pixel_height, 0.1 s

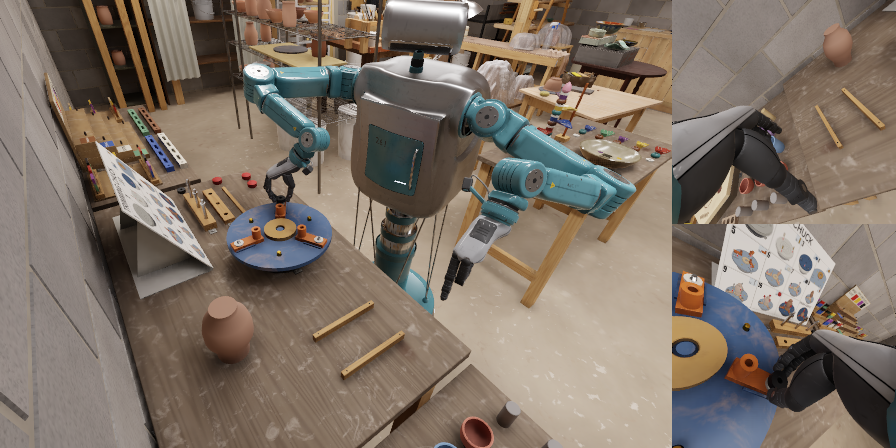R -153 586 889, -1 100 -1, -99 0 17, 25, tips 15 25 124, 25 64 126, 7 67 126. L 262 494 473, 0 100 1, 65 -1 76, 72, tips 15 12 123, 16 -106 124, 6 -44 74. Base. Camera 706, 2 61 79, 100 -3 0

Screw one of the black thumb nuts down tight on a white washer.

R280195124501469500503t499497500i499500499m500503499 L457277212500500500499t500499501i500501500m500500501 B500500500
